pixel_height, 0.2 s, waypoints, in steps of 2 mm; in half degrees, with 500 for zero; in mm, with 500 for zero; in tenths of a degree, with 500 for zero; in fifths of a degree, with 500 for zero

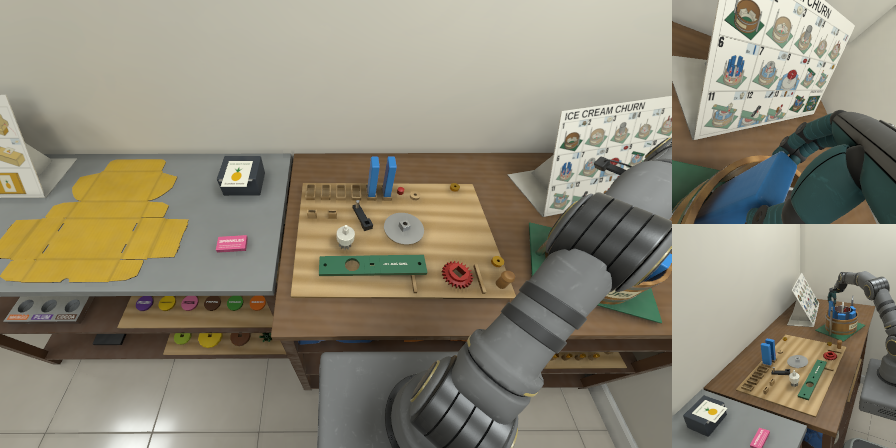R 615 500 452, -1 100 1, 76 0 65, 43, tips 12 10 105, 20 65 105, 6 65 105. Base. Head 0 52. Camera 1542, 0 79 61, 100 0 0

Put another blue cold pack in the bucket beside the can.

R602207511500500500485t502523496i499488498m500489497 B500500500 E499500
